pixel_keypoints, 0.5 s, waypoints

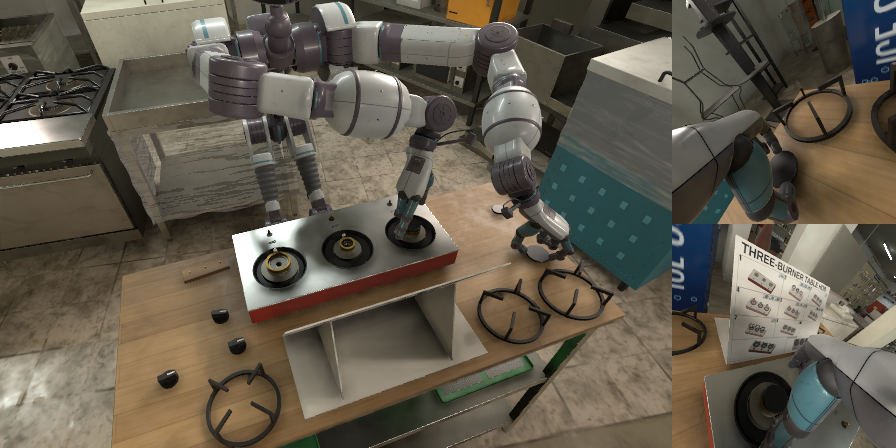R 189 -21 986, 2 72 69, -51 60 -62, 85, tips 22 -14 152, 22 130 153, 8 54 93. L 544 82 1057, 5 73 69, -93 -22 30, 33, tips 23 -22 138, 23 -95 141, 9 -56 78. Base. Camera 817, -2 -71 -70

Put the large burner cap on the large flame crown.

R552422460554468456542496471t499522502i499484502m500500500 L714476465692525466706529471t504484498i502516496m500500501 B500500500
